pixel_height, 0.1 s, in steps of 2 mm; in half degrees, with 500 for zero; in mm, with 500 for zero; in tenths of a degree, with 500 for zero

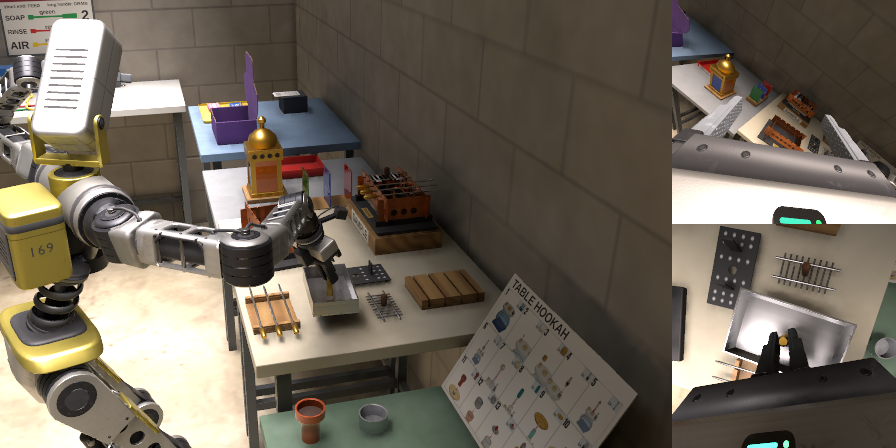R -19 766 1426, 32 90 28, 65 0 -76, 13. L -538 404 1764, 81 23 54, 58 -29 -76, 110. Base. Camera 1705, 0 41 91, 100 1 0

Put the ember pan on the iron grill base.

R321256483500497499487 L117080650
